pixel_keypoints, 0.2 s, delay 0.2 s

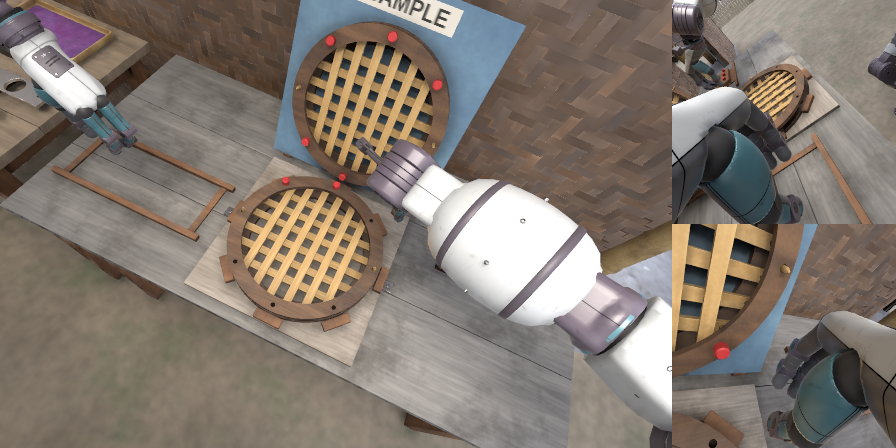R 159 -28 732, -13 46 88, 86 -39 33, 26, tips 22 35 153, 34 81 154, 9 81 154. L -432 -162 623, -11 46 88, -89 -44 13, 42, tips 21 -26 153, 29 -89 154, 6 -89 155. Base. Camera 729, 13 -47 -87

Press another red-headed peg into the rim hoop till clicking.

R645465488610513491624503489t500500500m500501500 L229289500254358501282380500t500500500i500501500m500500500
